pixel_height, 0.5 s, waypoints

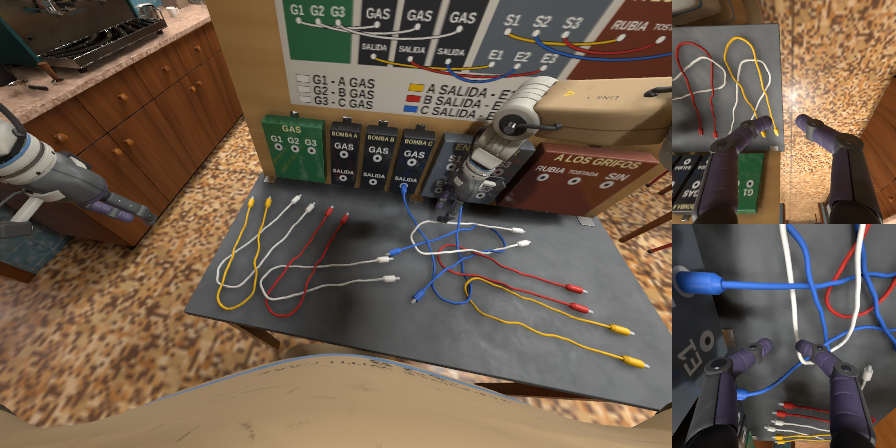R 294 490 397, -14 99 2, -17 0 -99, 26, tips 0 -22 146, 0 21 146. L -363 324 245, 4 98 20, -99 0 17, 27, tips 0 22 146, 0 -22 147. Base. Head 0 54. Camera 568, 0 81 58, 100 0 0

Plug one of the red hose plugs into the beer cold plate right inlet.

R437221049500482500500t500500499i500500500 L135217244501501500501t500501500i500500499 B500500500 E500500
